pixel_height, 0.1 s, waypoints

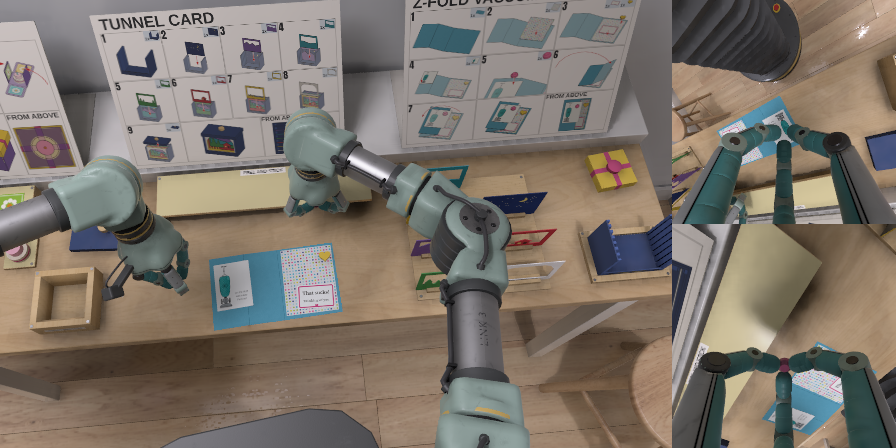R -38 1008 468, 0 100 1, 11 1 -99, 12, tips 0 -14 132, 13 7 132, -11 6 132. L -258 917 290, 16 97 -21, -98 12 -16, 9, tips 0 13 147, 11 -6 146, -11 -6 147. Base. Camera 1081, 0 92 39, 100 0 0

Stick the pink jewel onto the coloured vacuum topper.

R294217072500502500488t500501499i496498498m504498498 L175279164500500500501i500500500m500500500 B501499500
